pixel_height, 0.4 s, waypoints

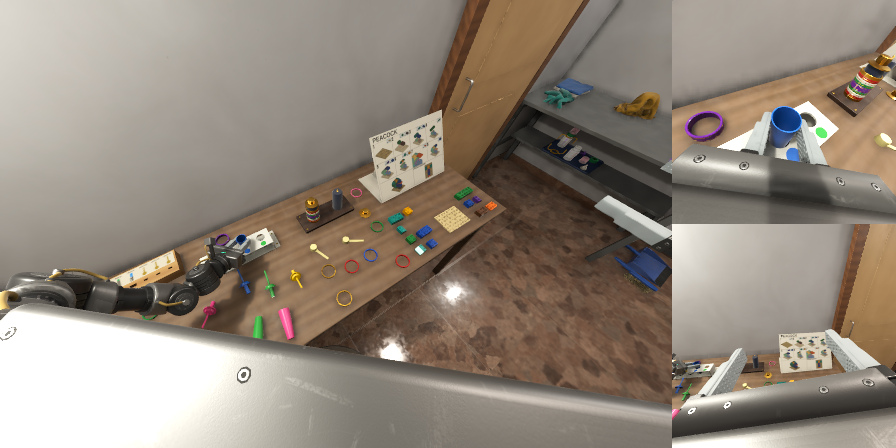R 441 232 227, -41 7 91, 88 -24 41, 110. L -354 730 432, 20 42 89, 98 0 -22, 34. Base. Head 8 55. Camera 816, 0 82 57, 100 0 0

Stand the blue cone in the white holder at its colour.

R643185584 L241240084499500500514 B500500500 E499500
